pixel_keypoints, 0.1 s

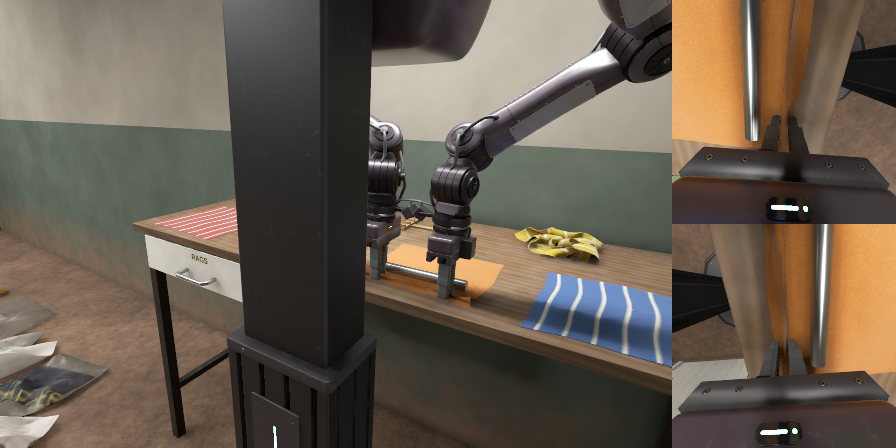R 212 129 764, -1 96 28, 56 -23 80, 12. L 90 104 848, -1 96 28, -56 23 -80, 12. Base. Camera 1202, 0 -96 -28

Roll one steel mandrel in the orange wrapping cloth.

R614509504606601507610594501 L543491503538574506544568500 B500500500
